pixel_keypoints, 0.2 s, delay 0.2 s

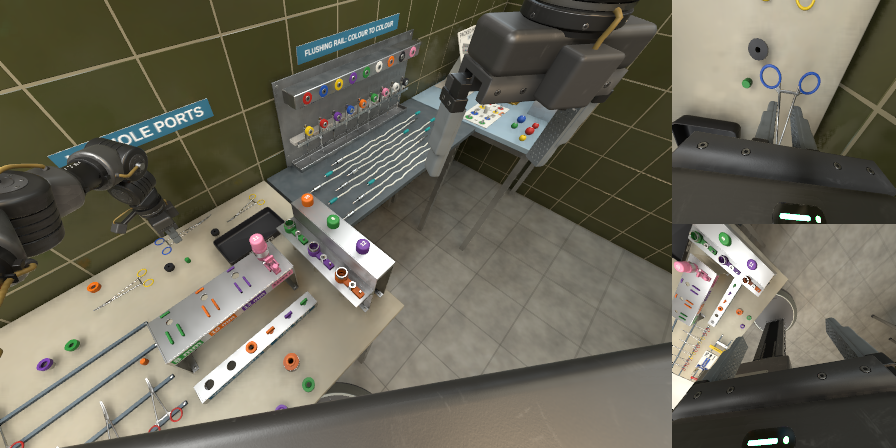R 163 -71 281, 0 61 79, 99 -11 9, 110. L -480 36 782, -1 61 79, -69 -58 44, 20. Base. Camera 700, 0 -61 -79

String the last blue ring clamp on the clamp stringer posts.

R730194496594408498707392498 L294473356321512376323524375 B500500500
